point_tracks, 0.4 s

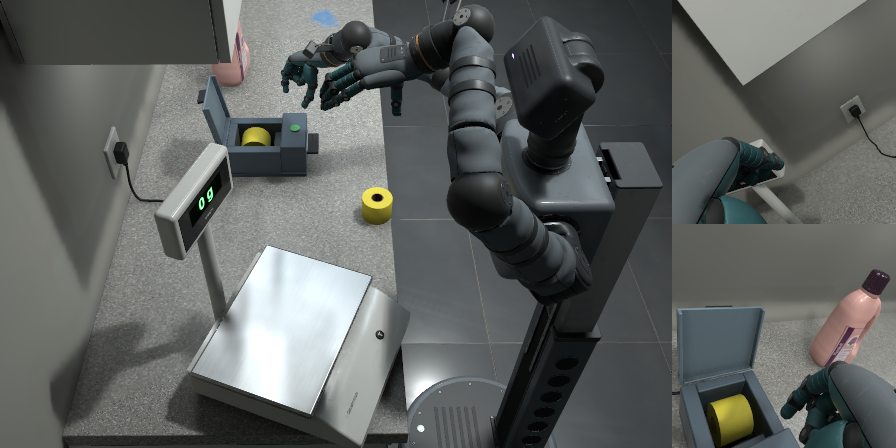R -91 -291 1533, -26 75 60, -66 -59 45, 32, tips 15 14 124, 15 79 125, 6 43 74, -10 41 66, -22 39 60. L 43 -197 1097, -24 56 79, 97 19 16, 96, tips 15 12 123, 21 -106 124, 4 -106 125, -13 -107 122, -28 -104 102. Camera 1146, 0 -68 -73
0: (307.3, 45.6, 1.460)
1: (302.2, 99.9, 1.521)
2: (287.5, 88.2, 1.545)
3: (0.015, 0.014, 0.124)
4: (0.015, 0.079, 0.125)
5: (0.006, 0.043, 0.074)
6: (-0.010, 0.041, 0.066)
7: (-0.022, 0.039, 0.060)
10: (383.9, 43.6, 1.002)
11: (395.8, 108.6, 1.106)
12: (326.7, 92.7, 1.088)
13: (0.015, 0.012, 0.123)
14: (0.021, -0.106, 0.124)
15: (0.004, -0.106, 0.125)
16: (-0.013, -0.107, 0.122)
17: (-0.028, -0.104, 0.102)

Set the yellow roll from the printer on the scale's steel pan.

0: (286.2, 57.5, 1.495)
1: (277.5, 109.6, 1.555)
2: (269.2, 96.4, 1.586)
4: (0.015, 0.080, 0.125)
5: (0.006, 0.043, 0.075)
7: (-0.021, 0.039, 0.060)
10: (384.1, 43.6, 1.002)
11: (396.1, 108.7, 1.106)
12: (327.0, 92.7, 1.088)
